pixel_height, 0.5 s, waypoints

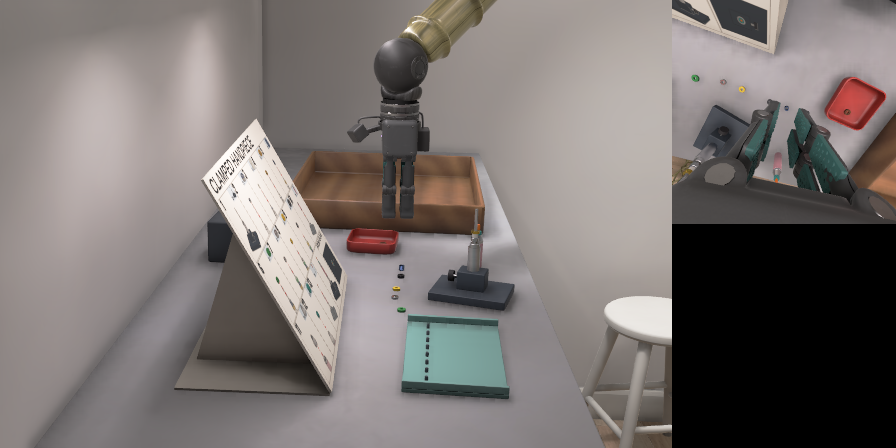R 109 378 1426, 1 100 0, 3 0 100, 23. Camera 497, 0 28 96, 100 -2 0

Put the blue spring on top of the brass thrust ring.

R390259018500500501500
